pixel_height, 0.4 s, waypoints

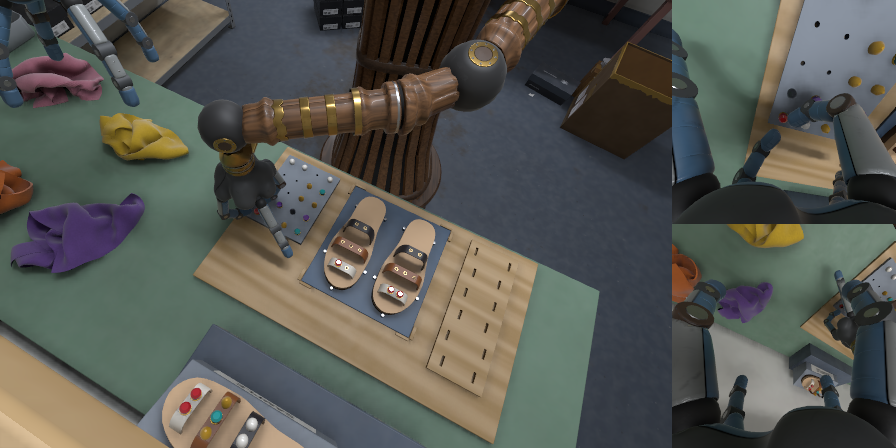R -380 392 442, -3 96 -28, 80 -14 -58, 195, tips 0 -110 179, 109 0 179, 0 109 179, -109 0 179. L -152 694 357, 1 100 0, 82 -1 58, 21, tips 0 21 163, 146 0 158, 0 -20 162, -146 0 157. Camera 743, 5 91 42, 100 -6 0

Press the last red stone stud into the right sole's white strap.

R088071350t500500500m500500500 L256211026500500500499t500499500i500500500m500501501r499500500
